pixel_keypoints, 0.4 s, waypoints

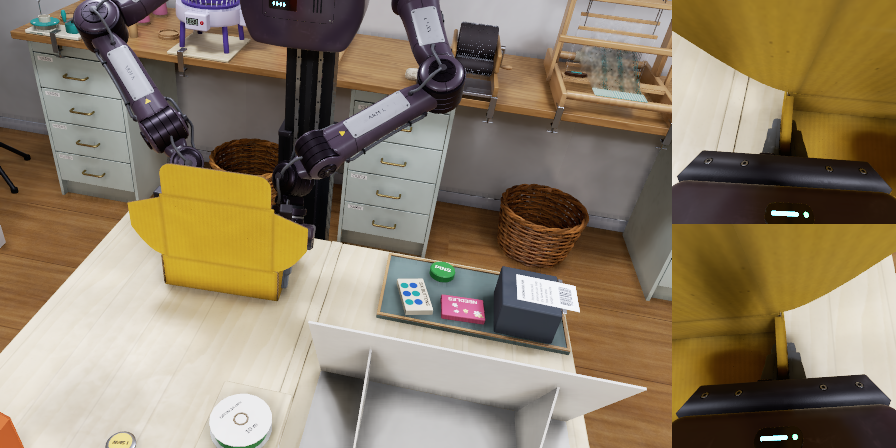R -334 81 1199, -14 99 7, -99 -15 7, 9. L -113 115 1180, -13 99 6, -99 -14 7, 9. Base. Camera 804, 8 -82 -57

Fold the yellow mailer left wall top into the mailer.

R343469497353559494320552496 L450503504437589503449592504 B500500500
